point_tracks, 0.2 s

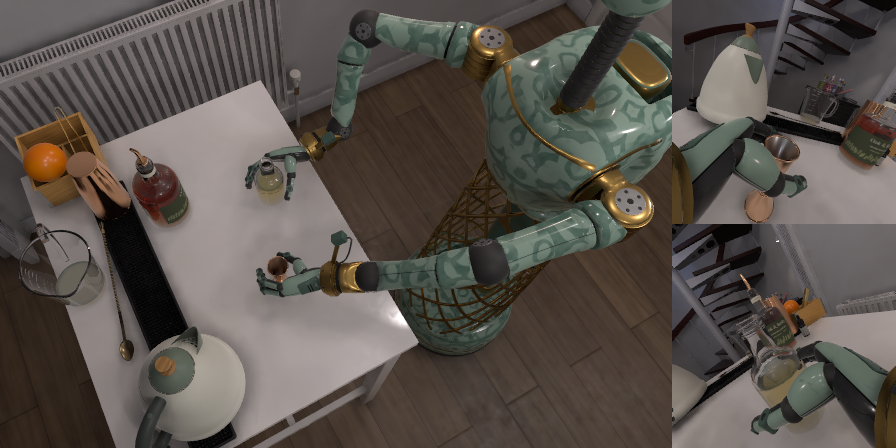R -141 -73 1162, -32 93 -15, -94 -31 12, 73, tips 13 -4 105, 18 81 106, 3 83 105. L -124 79 1066, -65 -39 65, 70 -64 31, 37, tips 13 -14 105, 18 -64 105, 4 -64 105. Camera 1084, 2 -42 -91
0: (286.8, 135.9, 1.180)
1: (288.4, 194.9, 1.156)
2: (246.9, 181.6, 1.168)
3: (0.013, -0.004, 0.105)
4: (0.018, 0.081, 0.106)
5: (0.003, 0.083, 0.105)
10: (309.5, 294.1, 0.989)
11: (281.4, 254.5, 1.075)
12: (259.5, 274.3, 1.057)
13: (0.013, -0.014, 0.105)
14: (0.018, -0.064, 0.105)
15: (0.004, -0.064, 0.105)

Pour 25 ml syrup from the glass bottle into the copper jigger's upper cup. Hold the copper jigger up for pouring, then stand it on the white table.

0: (286.8, 135.9, 1.180)
1: (286.8, 194.4, 1.157)
2: (248.5, 182.1, 1.167)
3: (0.013, 0.001, 0.105)
4: (0.018, 0.077, 0.105)
5: (0.003, 0.078, 0.105)
10: (309.5, 294.2, 0.989)
11: (280.1, 255.7, 1.074)
12: (260.9, 273.1, 1.059)
13: (0.013, -0.018, 0.105)
14: (0.018, -0.060, 0.105)
15: (0.004, -0.059, 0.105)
